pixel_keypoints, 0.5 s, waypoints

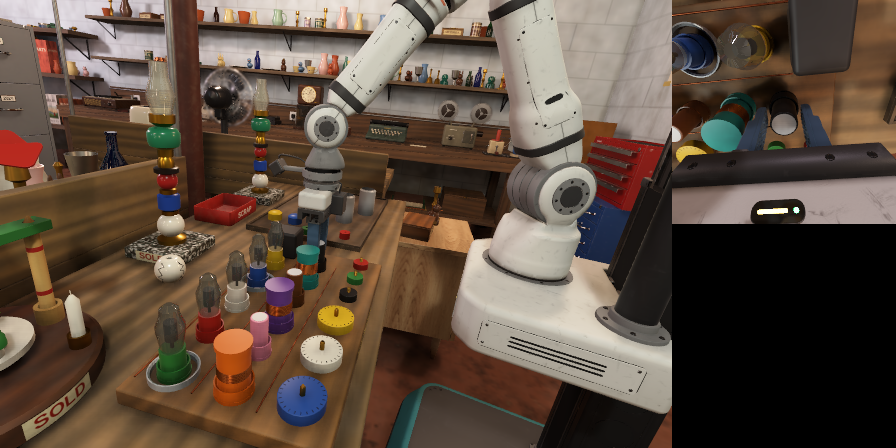R -36 46 655, -8 93 35, 25 -32 92, 39. Camera 340, 9 -93 -35

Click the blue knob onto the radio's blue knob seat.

R483408527472509519484492532
